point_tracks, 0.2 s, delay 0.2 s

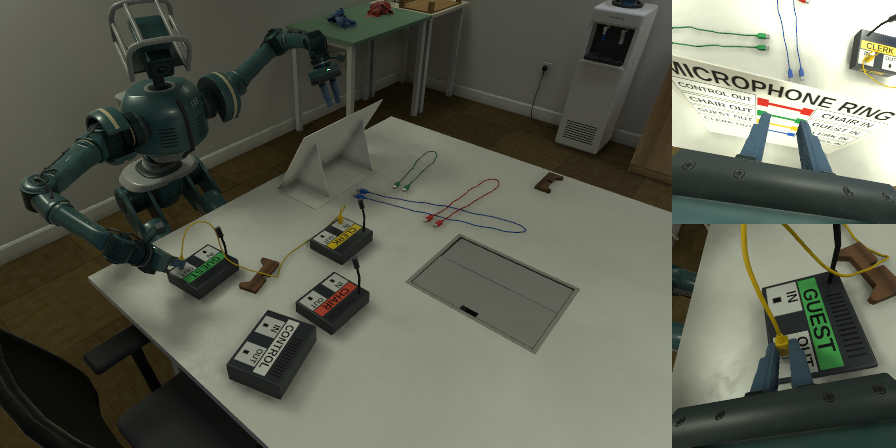R -447 108 1387, 41 22 88, 81 34 -47, 14. L -8 -430 1719, 31 89 32, -66 45 -61, 34. Base. Camera 983, 0 -80 -60
0: (145.0, 253.9, 1.281)
1: (173.1, 258.8, 1.395)
2: (181.0, 263.3, 1.379)
10: (321.6, 66.2, 1.680)
11: (327.5, 102.6, 1.702)
12: (337.7, 98.0, 1.735)
base: (0.000, 0.000, 0.000)

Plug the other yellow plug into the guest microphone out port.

0: (144.3, 261.1, 1.287)
1: (174.1, 263.3, 1.400)
2: (180.6, 267.1, 1.387)
10: (321.8, 66.5, 1.678)
11: (327.8, 103.0, 1.701)
12: (337.9, 98.4, 1.734)
